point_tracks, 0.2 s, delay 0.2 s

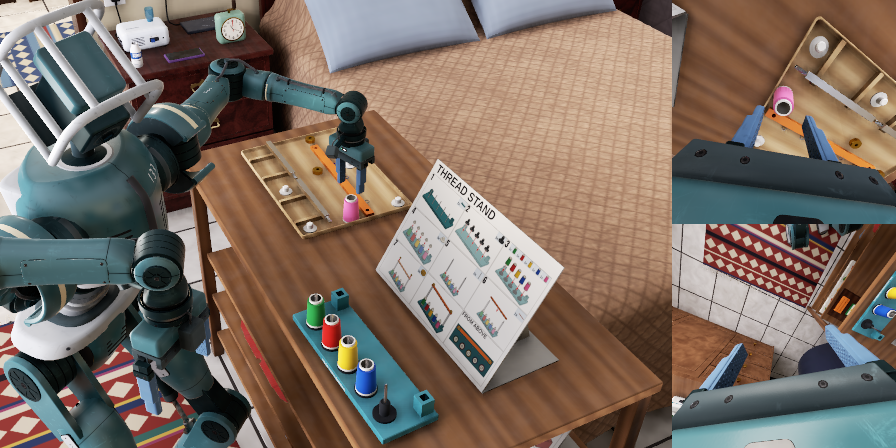R -220 212 1136, 0 80 60, 43 -54 72, 110. L 36 -100 1976, 0 80 60, -70 -43 57, 54. Base. Camera 1220, 0 -80 -60
0: (167.2, 311.2, 1.064)
1: (150.4, 406.8, 1.089)
2: (203.6, 344.0, 1.183)
10: (350.4, 139.7, 1.904)
11: (339.1, 175.9, 1.997)
12: (360.7, 188.2, 1.955)
base: (0.000, 0.000, 0.000)

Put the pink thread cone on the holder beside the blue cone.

0: (167.2, 311.5, 1.064)
1: (150.4, 407.1, 1.089)
2: (203.6, 344.3, 1.183)
10: (350.5, 141.2, 1.910)
11: (339.2, 177.2, 2.004)
12: (360.5, 189.6, 1.961)
